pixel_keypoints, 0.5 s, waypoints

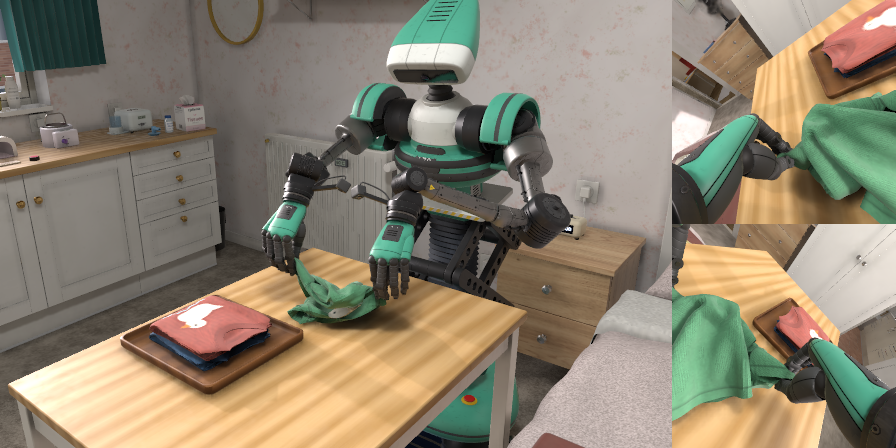R -96 93 1306, 2 94 33, -44 30 -84, 0, tips 16 42 124, 21 52 126, 6 48 124, -12 47 122, -28 49 109. L 91 132 1193, 1 94 34, 40 -31 86, 0, tips 15 -39 125, 22 -52 126, 6 -51 125, -12 -47 122, -28 -49 109. Base. Camera 604, -2 -94 -33

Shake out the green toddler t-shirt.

R455449503460527502454532503t506542474i497473486m499490494r500500500l500500500 L551477487553563487549568488t506456474i496527487m499512493r500500500l500500500
